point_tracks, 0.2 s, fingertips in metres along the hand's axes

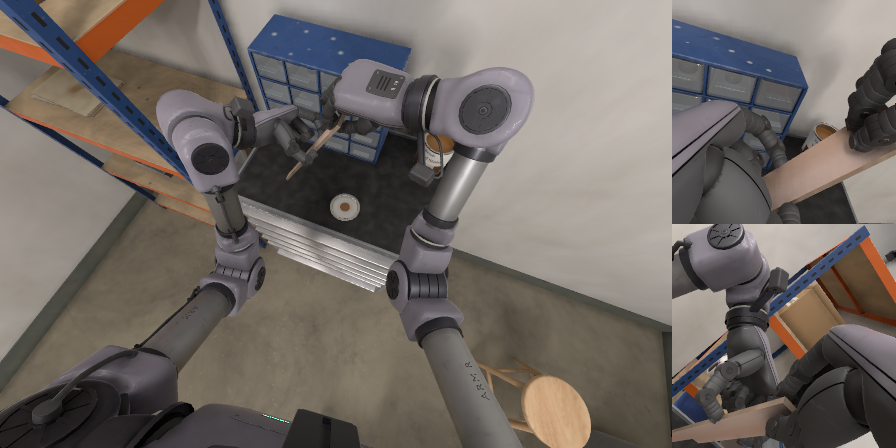R 0 -167 396, -37 -6 93, -83 -44 -35, 1, tips 15 38 124, 21 54 125, 5 53 126, -11 48 121, -29 49 109. L -31 -150 474, 76 45 47, -22 86 -47, 16, tips 15 -25 108, 23 -67 110, 5 -45 63, -12 -43 56, -28 -40 51. Base. Camera 1669, 0 -36 -93
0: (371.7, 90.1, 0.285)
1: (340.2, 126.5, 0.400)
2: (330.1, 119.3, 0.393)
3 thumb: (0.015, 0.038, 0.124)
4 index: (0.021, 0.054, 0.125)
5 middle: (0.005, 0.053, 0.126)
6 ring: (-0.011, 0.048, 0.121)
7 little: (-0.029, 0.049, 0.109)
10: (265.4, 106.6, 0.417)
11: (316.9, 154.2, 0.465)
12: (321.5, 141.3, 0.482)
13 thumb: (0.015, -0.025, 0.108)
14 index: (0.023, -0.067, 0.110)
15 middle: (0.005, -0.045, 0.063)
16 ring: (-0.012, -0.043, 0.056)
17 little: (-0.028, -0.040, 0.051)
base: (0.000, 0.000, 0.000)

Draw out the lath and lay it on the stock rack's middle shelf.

0: (372.0, 89.8, 0.285)
1: (340.3, 126.2, 0.400)
2: (330.4, 119.2, 0.393)
3 thumb: (0.017, 0.059, 0.116)
4 index: (0.020, 0.043, 0.121)
5 middle: (0.005, 0.040, 0.119)
7 little: (-0.028, 0.049, 0.109)
10: (265.5, 106.5, 0.417)
11: (318.0, 151.3, 0.469)
12: (320.7, 143.8, 0.479)
13 thumb: (0.017, -0.037, 0.105)
14 index: (0.022, -0.054, 0.104)
17 little: (-0.028, -0.041, 0.051)
base: (-0.018, 0.063, -0.023)
